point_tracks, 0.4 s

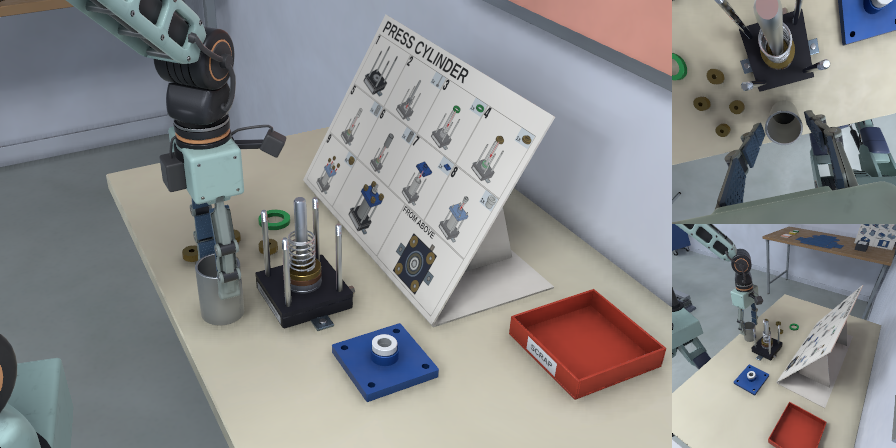R -150 53 1039, 1 84 54, 43 48 -76, 72. Base. Camera 1474, -1 -84 -54
0: (207.6, 182.8, 0.974)
1: (205.6, 246.8, 1.074)
2: (228.5, 284.3, 1.004)
base: (0.000, 0.000, 0.000)

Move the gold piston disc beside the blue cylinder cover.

0: (208.1, 154.3, 0.955)
1: (207.1, 223.9, 1.050)
2: (227.9, 256.6, 0.988)
